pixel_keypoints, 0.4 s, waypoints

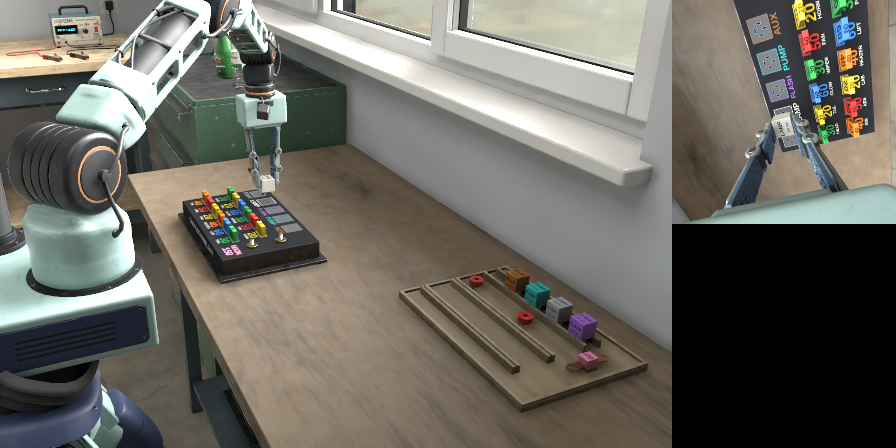R -156 -106 1539, 2 91 41, -91 18 -37, 29. Base. Camera 645, 0 -91 -41

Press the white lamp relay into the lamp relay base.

R426352501433428497425431504 B500500500
